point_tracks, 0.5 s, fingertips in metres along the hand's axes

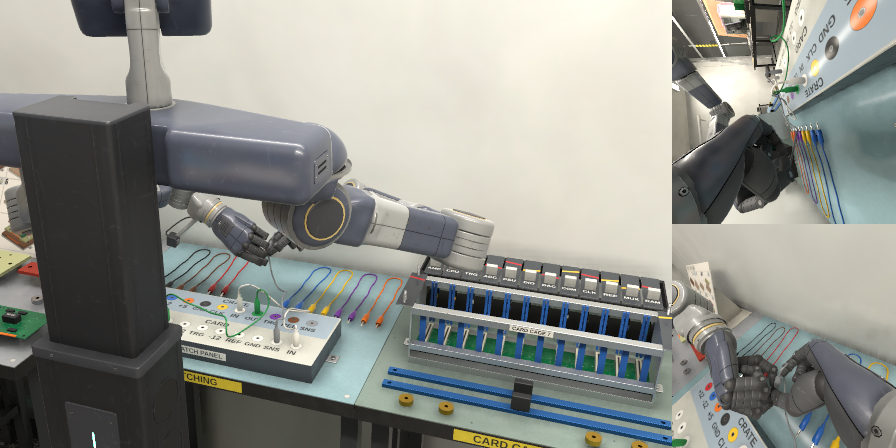R -136 50 1566, -75 66 5, -14 -23 96, 12, tips 15 28 124, 15 66 125, 6 43 75, -10 40 66, -22 39 60. L -146 77 1570, 73 47 49, -34 -37 86, 0, tips 18 -38 106, 19 -52 108, 6 -45 62, -10 -43 56, -22 -42 51. Base. Camera 787, 1 -92 -39
0: (313.7, 209.4, 1.559)
1: (271.9, 248.4, 1.550)
2: (271.1, 244.4, 1.581)
3 thumb: (0.015, 0.028, 0.124)
4 index: (0.015, 0.066, 0.125)
5 middle: (0.006, 0.043, 0.075)
6 ring: (-0.010, 0.040, 0.066)
7 little: (-0.022, 0.039, 0.060)
10: (221.4, 232.8, 1.512)
11: (265.5, 257.0, 1.579)
12: (267.9, 260.8, 1.562)
13 thumb: (0.018, -0.038, 0.106)
14 index: (0.019, -0.052, 0.108)
15 middle: (0.006, -0.045, 0.062)
16 ring: (-0.010, -0.043, 0.056)
17 little: (-0.022, -0.042, 0.051)
base: (0.000, 0.000, 0.000)

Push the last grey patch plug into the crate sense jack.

0: (313.1, 208.6, 1.560)
1: (271.4, 247.5, 1.551)
2: (270.6, 243.5, 1.582)
3 thumb: (0.015, 0.027, 0.124)
4 index: (0.015, 0.065, 0.125)
7 little: (-0.021, 0.039, 0.059)
10: (221.5, 232.8, 1.511)
11: (265.6, 257.0, 1.579)
12: (268.0, 260.8, 1.562)
13 thumb: (0.019, -0.042, 0.105)
14 index: (0.020, -0.047, 0.104)
15 middle: (0.006, -0.044, 0.063)
17 little: (-0.021, -0.041, 0.051)
